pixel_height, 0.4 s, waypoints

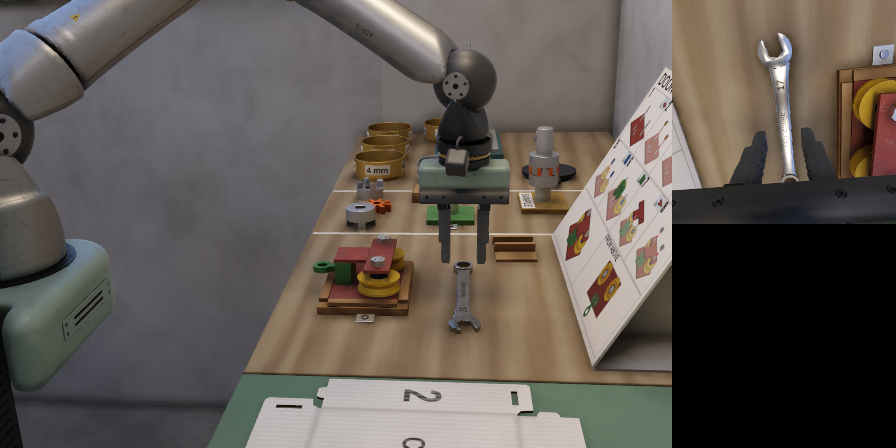R 150 393 1015, 0 100 0, -99 0 15, 34. Camera 459, -1 32 95, 100 4 0

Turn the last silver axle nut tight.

R463205130500500500538
